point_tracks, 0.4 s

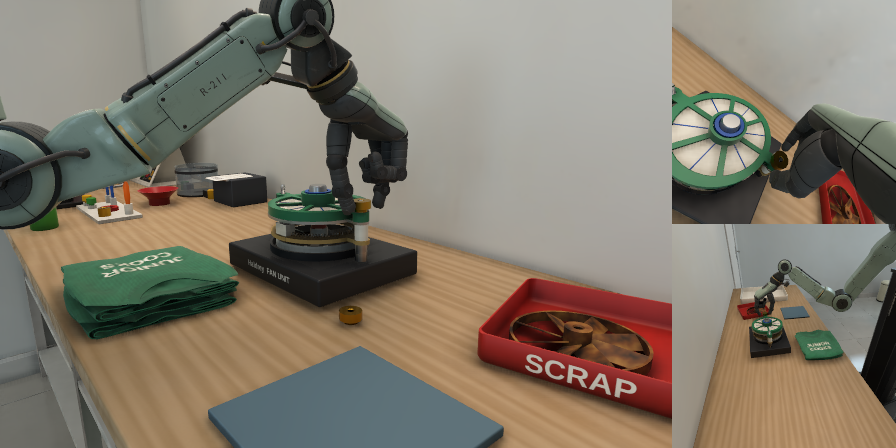R 38 -36 691, 1 97 24, 76 -16 62, 22, tips 19 29 148, 19 87 150, 8 53 90, -13 48 80. Base. Camera 269, -2 -97 -24
0: (362.1, 112.1, 0.662)
1: (350.9, 200.0, 0.678)
2: (372.2, 196.2, 0.704)
3: (0.019, 0.029, 0.148)
4: (0.019, 0.087, 0.150)
5: (0.008, 0.053, 0.090)
6: (-0.013, 0.048, 0.080)
base: (0.000, 0.000, 0.000)

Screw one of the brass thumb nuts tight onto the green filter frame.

0: (361.3, 111.3, 0.662)
1: (351.0, 199.2, 0.679)
2: (371.6, 195.4, 0.704)
4: (0.019, 0.083, 0.150)
5: (0.007, 0.052, 0.089)
